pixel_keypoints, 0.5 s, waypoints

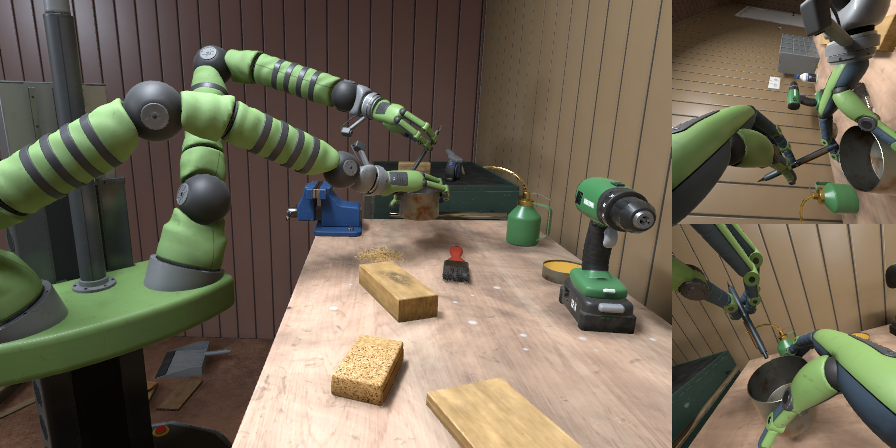R 195 -58 1133, 37 37 85, 93 -14 -35, 102, tips 15 -18 142, 23 99 144, 6 99 144. L 219 -191 1115, 81 57 12, -17 3 98, 7, tips 14 -29 147, 23 -51 145, 6 -52 144. Camera 335, 0 -97 -24

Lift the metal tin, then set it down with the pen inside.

R566417496566456488594449504t501531506i498472499m500483498 L550335500589381497591378503t501494500i499504499m500503499
